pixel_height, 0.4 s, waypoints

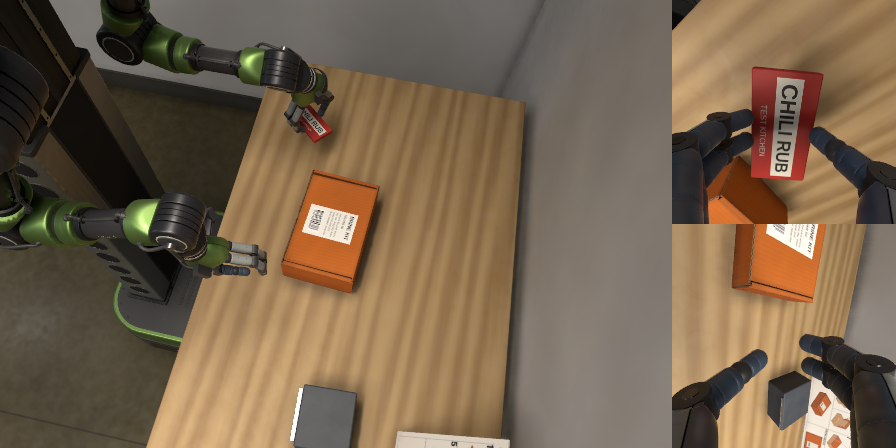R -140 985 364, 64 77 3, 76 -64 3, 29, tips 0 -24 145, 12 22 147, -12 23 146. L -36 1093 800, 0 100 1, 80 -1 60, 48, tips 0 31 144, 12 -34 146, -12 -34 146. Base. Camera 1200, 2 91 42, 100 -2 0

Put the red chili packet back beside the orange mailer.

R251267215500500500499t500501500i500500500m500500500 L281151121499567500485t500472489i500526493m500526493 B500500500
